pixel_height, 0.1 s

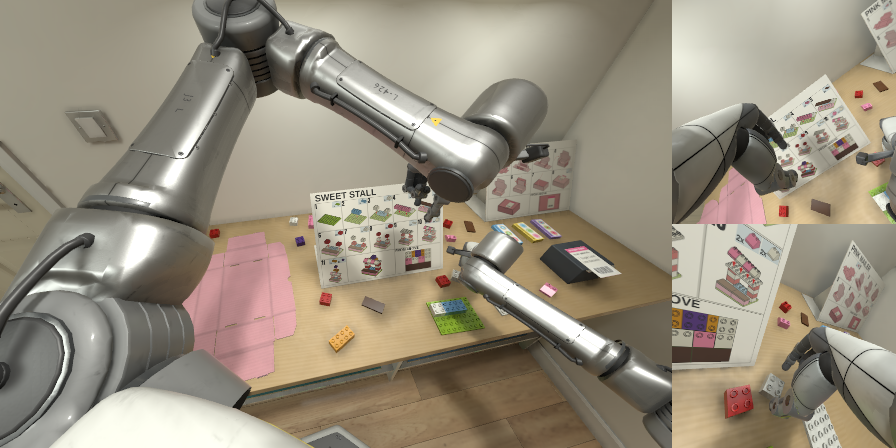R 398 596 451, 0 100 0, 45 0 89, 30, tips 13 19 134, 16 83 136, 7 47 80, -11 43 71. L 185 296 388, 0 100 0, 17 0 -98, 22, tips 14 -24 134, 16 -77 135, 7 -47 80, -11 -44 71. Base. Head 29 41. Camera 638, 0 66 75, 100 0 0

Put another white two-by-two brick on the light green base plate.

R459272028500500500500t500500500i500500500m500500500 L423206342500500500501t500500500i500500500m500500500r500500500 B500500500 E500500
